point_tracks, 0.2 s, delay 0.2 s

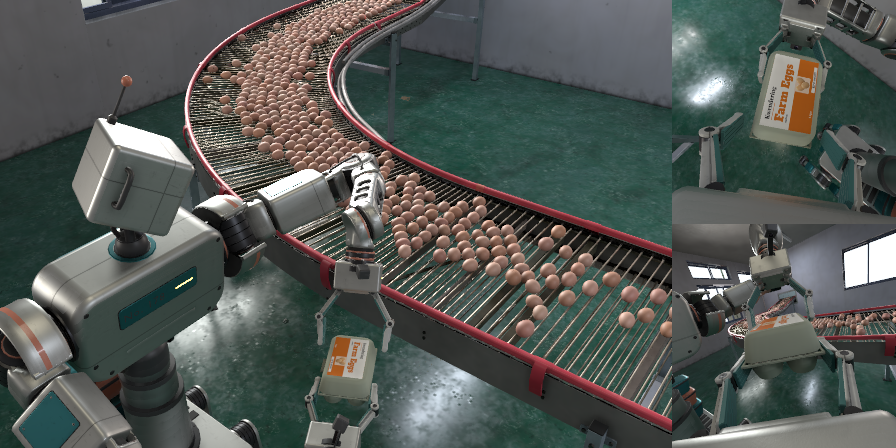R 19 338 1386, 17 -53 83, 99 8 -15, 103. L 36 261 1455, -8 100 1, -99 -8 15, 125. Camera 2061, -2 -84 -53
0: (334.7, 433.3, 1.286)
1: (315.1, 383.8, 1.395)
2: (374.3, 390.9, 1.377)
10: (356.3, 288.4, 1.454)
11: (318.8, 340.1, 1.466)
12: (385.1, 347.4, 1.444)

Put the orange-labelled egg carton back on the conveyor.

0: (334.6, 433.3, 1.286)
1: (316.1, 383.9, 1.395)
2: (373.1, 390.8, 1.377)
10: (355.4, 300.1, 1.455)
11: (317.7, 351.5, 1.467)
12: (384.0, 359.2, 1.446)
